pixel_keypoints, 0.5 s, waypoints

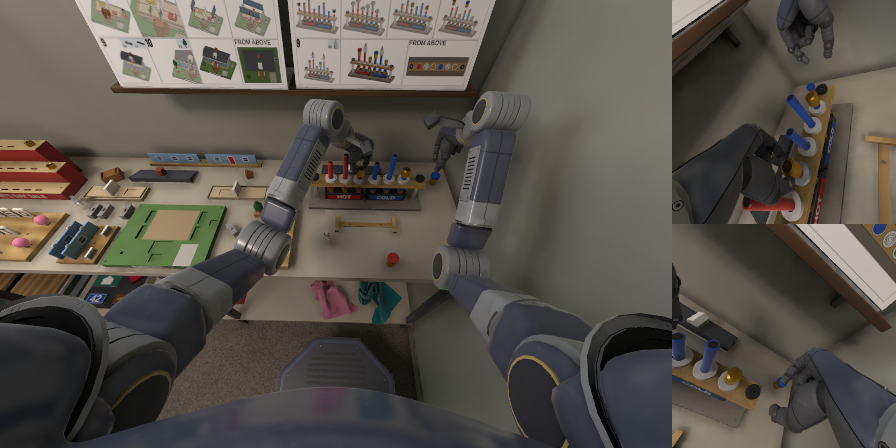R 286 -177 634, -1 55 83, 12 -83 55, 19, tips 15 23 125, 15 70 125, 7 43 74, -10 40 66, -21 38 59. L 72 -168 681, 2 55 83, -72 58 -37, 7, tips 13 -31 124, 17 -62 125, 7 -46 62, -10 -43 56, -22 -42 51. Base. Camera 609, 0 -56 -83

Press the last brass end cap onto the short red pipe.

R618346500600413496598397503t500500500i500500500m500500500r500500500l500500500 L527361490520417493525412489t507469487i504531485m500500500r500500500l501500500 B500500500
